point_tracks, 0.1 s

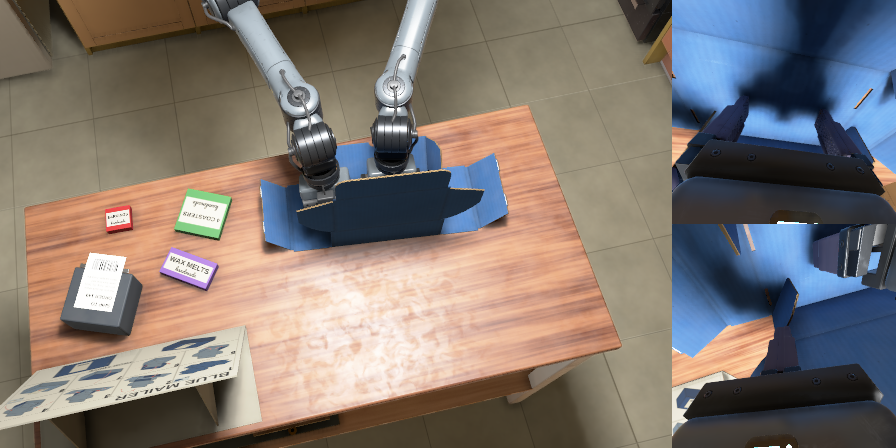R -2 -6 1364, 18 65 74, 98 -16 -10, 0. L 117 -49 1455, 5 59 81, 99 -11 2, 94. Base. Camera 1343, -2 -39 -92
0: (322.5, 178.1, 1.276)
1: (329.3, 220.7, 1.365)
2: (339.0, 219.1, 1.363)
10: (390.4, 163.4, 1.358)
11: (415.6, 197.5, 1.456)
12: (363.2, 203.2, 1.454)
base: (0.000, 0.000, 0.000)

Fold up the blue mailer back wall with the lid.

0: (323.5, 178.7, 1.292)
1: (329.8, 219.8, 1.383)
2: (339.4, 218.2, 1.381)
10: (390.2, 159.8, 1.352)
11: (406.7, 196.6, 1.447)
12: (372.4, 199.6, 1.447)
